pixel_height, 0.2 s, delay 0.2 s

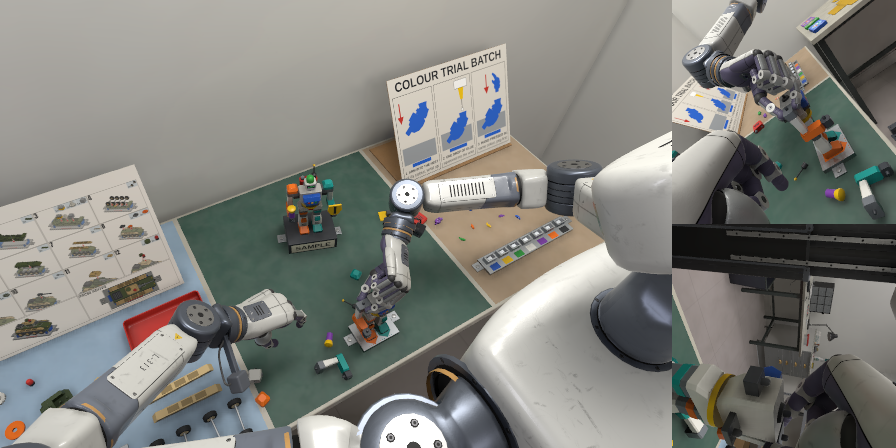R 102 808 435, -69 58 -43, 49 -6 -87, 4, tips 16 34 124, 16 61 125, 7 45 63, -10 43 56, -22 42 51. L -52 808 366, 21 97 15, -79 26 -55, 27, tips 15 -18 124, 15 -76 125, 7 -44 74, -10 -40 66, -21 -39 59. Base. Camera 960, 4 79 61, 100 -5 0

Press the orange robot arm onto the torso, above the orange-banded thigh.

R366301152500500500515t500489500i500510500m500500504r500500503l500499502 L286332153500500500500t500500500i500499500m500500499l500500500 B500500500
